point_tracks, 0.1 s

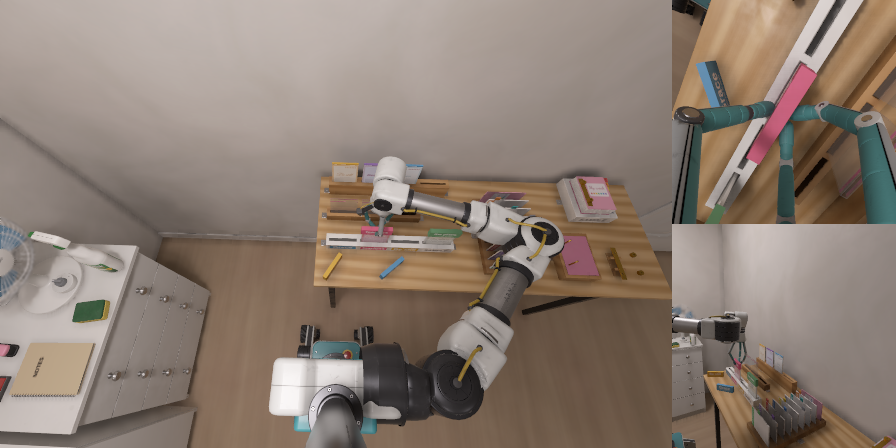R 143 17 1019, 0 50 86, 4 -86 50, 13, tips 0 -17 199, 8 8 197, -8 8 197. Base. Camera 1064, 0 -43 -91
0: (380.4, 209.3, 0.915)
1: (375.9, 232.1, 1.011)
2: (375.6, 223.9, 1.027)
3: (0.000, -0.017, 0.199)
4: (0.008, 0.008, 0.197)
5: (-0.008, 0.008, 0.197)
base: (0.000, 0.000, 0.000)

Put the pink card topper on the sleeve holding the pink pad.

0: (380.4, 209.3, 0.915)
1: (376.0, 234.9, 1.005)
2: (375.5, 221.1, 1.033)
3: (0.000, -0.026, 0.199)
4: (0.022, 0.013, 0.199)
5: (-0.022, 0.013, 0.199)
